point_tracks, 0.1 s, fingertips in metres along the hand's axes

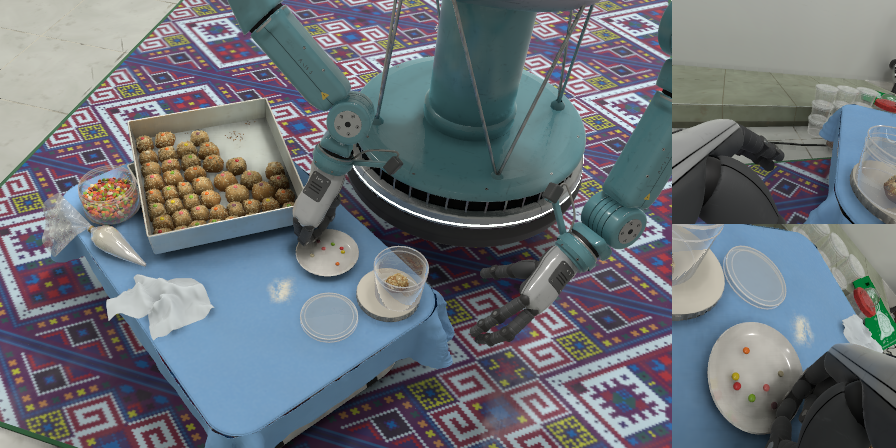R -31 15 1156, 1 50 87, -63 67 -38, 0, tips 17 38 106, 19 51 108, 6 43 69. L 223 117 1032, -74 31 59, 24 -69 68, 96, tips 15 12 123, 21 -106 124, 4 -106 125. Camera 851, 2 -70 -72
0: (314.6, 193.9, 1.052)
1: (320.7, 228.1, 1.160)
2: (313.0, 236.1, 1.152)
3 thumb: (0.017, 0.038, 0.106)
4 index: (0.019, 0.051, 0.108)
5 middle: (0.006, 0.043, 0.069)
10: (557.4, 279.7, 0.961)
11: (486.5, 272.2, 1.071)
12: (478.9, 331.7, 0.993)
13 thumb: (0.015, 0.012, 0.123)
14 index: (0.021, -0.106, 0.124)
15 middle: (0.004, -0.106, 0.125)

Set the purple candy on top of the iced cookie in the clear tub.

0: (312.3, 198.9, 1.051)
1: (321.1, 229.3, 1.161)
2: (313.6, 237.7, 1.154)
3 thumb: (0.017, 0.039, 0.105)
4 index: (0.019, 0.050, 0.107)
5 middle: (0.006, 0.043, 0.070)
